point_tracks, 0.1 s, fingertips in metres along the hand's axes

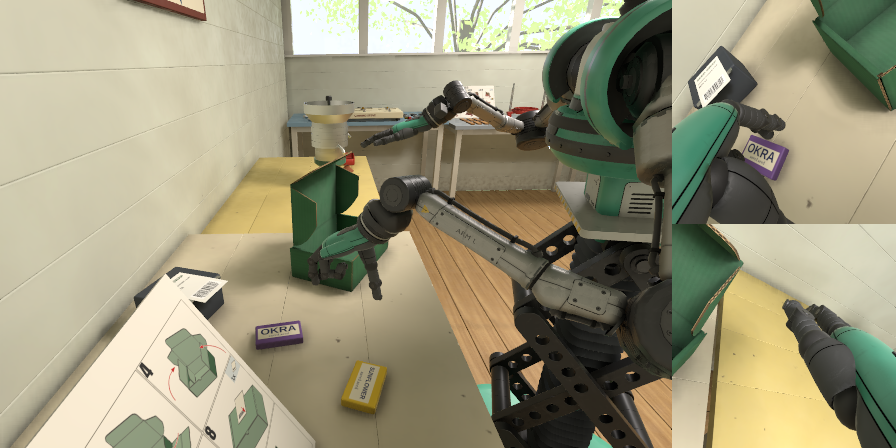R 166 -171 1039, -17 87 46, -91 -32 27, 29, tips 55 104 74, 27 143 97, 4 153 102, -18 145 98, -40 123 85. L 19 109 678, 1 91 41, 87 19 -45, 96, tips 15 12 123, 24 -106 124, 6 -107 126, -10 -40 66, -22 -39 60. Base. Camera 470, -1 -92 -40
0: (406.6, 116.9, 0.984)
1: (404.0, 163.1, 1.033)
2: (386.9, 158.2, 1.046)
3 thumb: (0.055, 0.104, 0.074)
4 index: (0.027, 0.143, 0.097)
5 middle: (0.004, 0.153, 0.102)
6 ring: (-0.018, 0.145, 0.098)
7 little: (-0.040, 0.123, 0.085)
10: (345.5, 222.4, 0.630)
11: (375.5, 292.4, 0.652)
12: (318.1, 275.6, 0.705)
13 thumb: (0.015, 0.012, 0.123)
14 index: (0.024, -0.106, 0.124)
15 middle: (0.006, -0.107, 0.126)
16 ring: (-0.010, -0.040, 0.066)
17 little: (-0.022, -0.039, 0.060)
base: (0.000, 0.000, 0.000)

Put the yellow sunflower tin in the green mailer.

0: (406.5, 117.0, 0.985)
1: (403.9, 163.2, 1.033)
2: (386.9, 158.4, 1.046)
3 thumb: (0.056, 0.104, 0.075)
5 middle: (0.005, 0.153, 0.103)
6 ring: (-0.017, 0.144, 0.098)
10: (352.9, 241.4, 0.583)
11: (386.1, 314.9, 0.608)
12: (321.6, 298.0, 0.653)
15 middle: (0.006, -0.107, 0.125)
16 ring: (-0.010, -0.041, 0.066)
17 little: (-0.021, -0.039, 0.059)
